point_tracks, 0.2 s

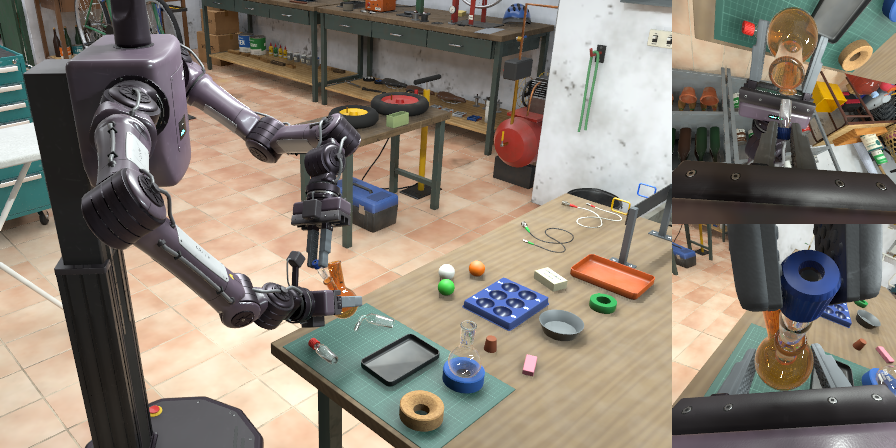R 14 160 1325, 63 6 77, 77 -12 -62, 63. L -36 73 1260, -6 96 -28, 86 -9 -51, 15. Camera 836, 0 -90 -44
0: (302.4, 303.2, 1.233)
1: (326.2, 302.0, 1.351)
2: (357.7, 300.2, 1.300)
10: (321.0, 202.0, 1.294)
11: (324.2, 259.8, 1.252)
12: (309.2, 260.9, 1.269)

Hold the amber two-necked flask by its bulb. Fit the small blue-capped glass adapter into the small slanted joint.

0: (302.5, 303.1, 1.232)
1: (328.1, 301.7, 1.348)
2: (355.8, 300.2, 1.303)
10: (321.3, 203.3, 1.297)
11: (321.6, 261.3, 1.258)
12: (313.0, 262.0, 1.268)
